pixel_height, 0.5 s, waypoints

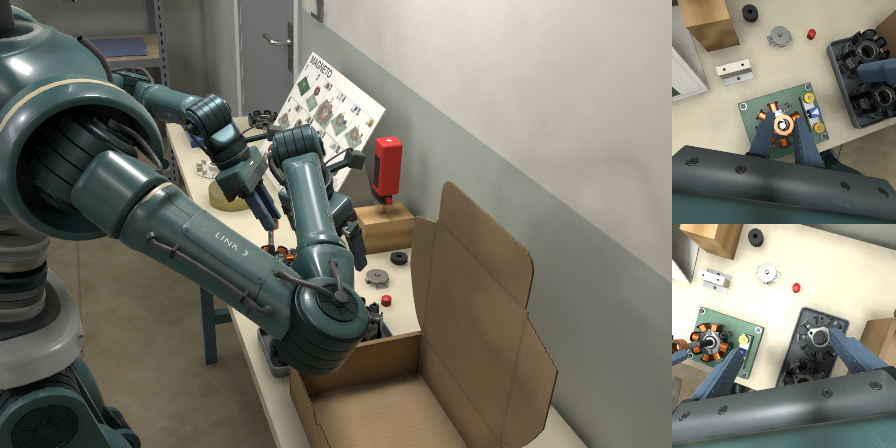R 9 571 937, 24 93 28, 76 0 -65, 110. L -98 594 1070, 49 87 -9, -18 0 -98, 24. Base. Camera 720, 1 49 87, 100 -3 0

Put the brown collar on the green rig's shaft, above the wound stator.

R330247149 L270242076500500501489 B500500500
